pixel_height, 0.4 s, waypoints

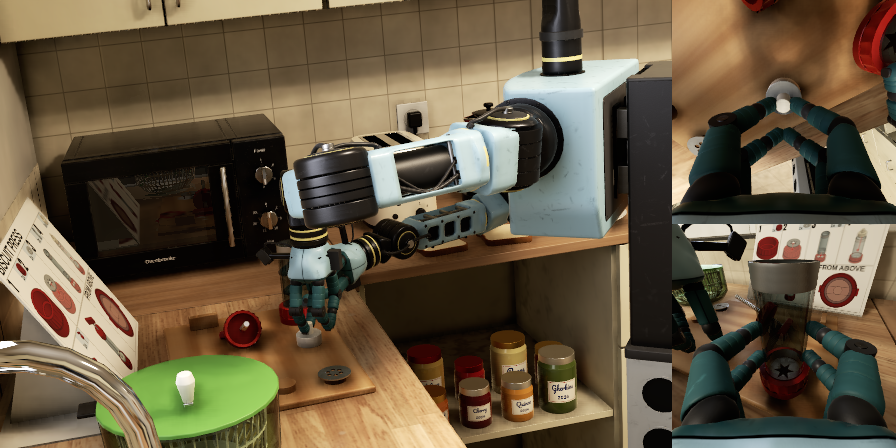R -115 514 1523, -81 13 -57, -58 0 82, 42, tips 19 -29 130, 19 30 131, -19 30 131, -19 -29 131. L -80 539 1396, 0 100 0, 33 0 94, 10, tips 19 12 130, 19 -14 131, -19 -6 127, -19 5 127. Base. Camera 589, -3 26 96, 100 10 0

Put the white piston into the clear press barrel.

R297283074500500500485t500518495i500473490m500471490r500527491 L313282116500500500490t500487494i500522489m500511494r500489494 B500500500
